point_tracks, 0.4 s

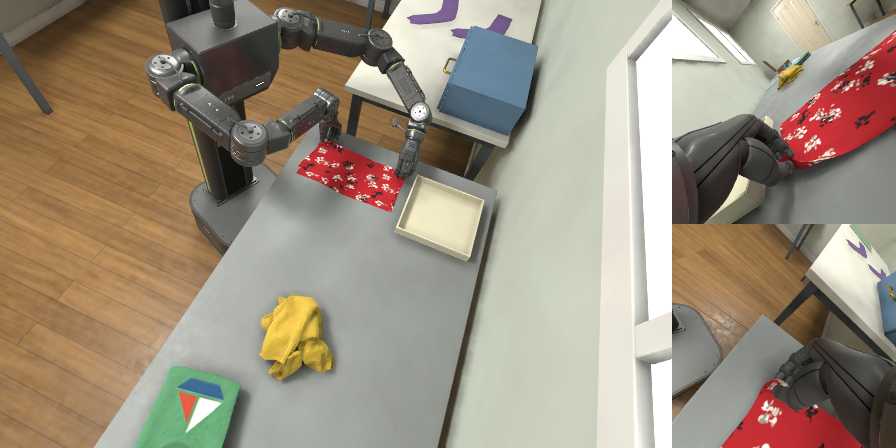R -44 -297 1343, -24 72 65, 43 -52 73, 4, tips 12 33 103, 17 49 105, 3 51 105, -11 50 103, -24 51 92. L 213 -174 1299, -19 76 62, 25 -57 78, 2, tips 11 -34 103, 18 -48 105, 3 -50 105, -10 -48 102, -23 -49 92. Base. Camera 1797, 10 -53 -84
0: (330.4, 107.2, 1.265)
1: (321.0, 139.8, 1.334)
2: (324.1, 137.3, 1.352)
3: (0.012, 0.033, 0.103)
4: (0.017, 0.049, 0.105)
5: (0.003, 0.051, 0.105)
6: (-0.011, 0.050, 0.103)
7: (-0.024, 0.051, 0.092)
10: (408.6, 140.1, 1.225)
11: (398.0, 170.3, 1.307)
12: (397.3, 173.3, 1.290)
13: (0.011, -0.034, 0.103)
14: (0.018, -0.048, 0.105)
15: (0.003, -0.050, 0.105)
16: (-0.010, -0.048, 0.102)
17: (-0.023, -0.049, 0.092)
base: (0.000, 0.000, 0.000)

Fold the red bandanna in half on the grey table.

0: (328.2, 107.5, 1.247)
1: (320.0, 139.9, 1.325)
2: (326.3, 133.4, 1.353)
3: (0.013, 0.020, 0.105)
4: (0.017, 0.059, 0.105)
5: (0.003, 0.057, 0.105)
6: (-0.011, 0.058, 0.102)
7: (-0.023, 0.059, 0.092)
10: (408.7, 141.4, 1.204)
11: (399.6, 165.7, 1.309)
12: (397.3, 173.9, 1.280)
13: (0.013, -0.020, 0.105)
14: (0.018, -0.059, 0.105)
15: (0.003, -0.058, 0.105)
16: (-0.010, -0.057, 0.102)
17: (-0.023, -0.059, 0.092)
